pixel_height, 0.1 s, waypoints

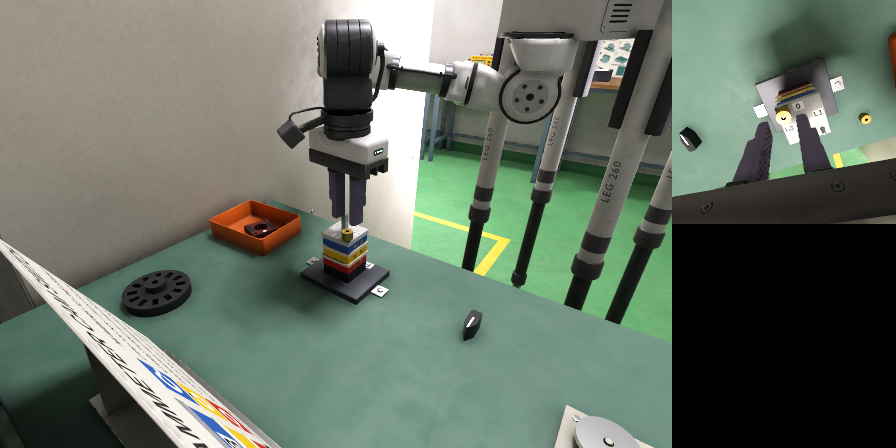R 14 253 508, 0 100 0, -70 0 72, 27. Base. Camera 390, -1 47 88, 100 1 0

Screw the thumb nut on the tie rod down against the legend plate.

R346223118500462500500 B499500500
